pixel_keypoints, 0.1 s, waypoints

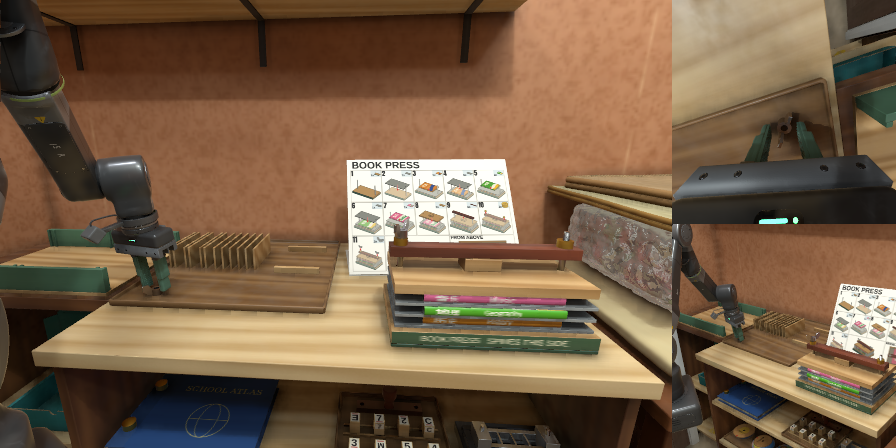R -374 122 698, 4 93 36, -95 -8 30, 36. Base. Camera 1118, 0 -97 -24

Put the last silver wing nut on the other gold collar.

R306514503331595503311590503 B500500500
